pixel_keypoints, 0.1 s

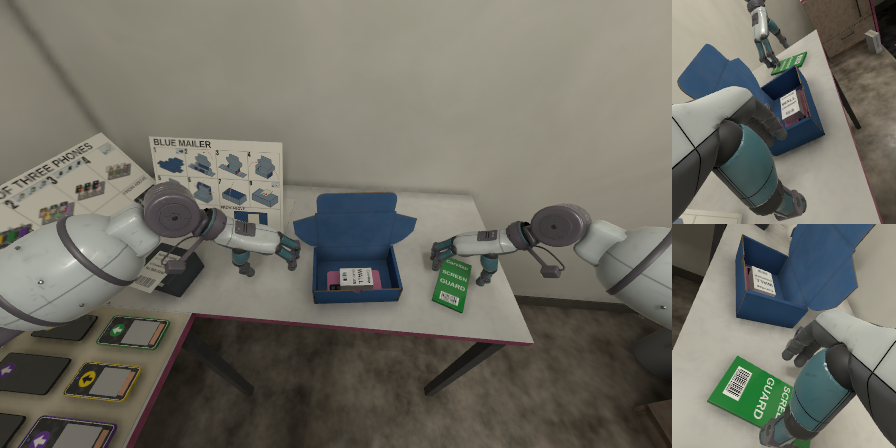R 331 129 685, -1 69 72, -89 -34 32, 94, tips 21 0 153, 30 115 154, 6 115 154. L -160 104 619, 5 62 78, -98 20 -9, 80, tips 21 -8 153, 30 -108 154, 5 -109 155. Base. Head -2 47. Camera 651, 0 -69 -73

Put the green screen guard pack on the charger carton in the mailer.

R634537531641590526595564529t500500500i500500500m500500500 L419520500412569499455555500t500500500i500500500m500500500 B500500500 E500500
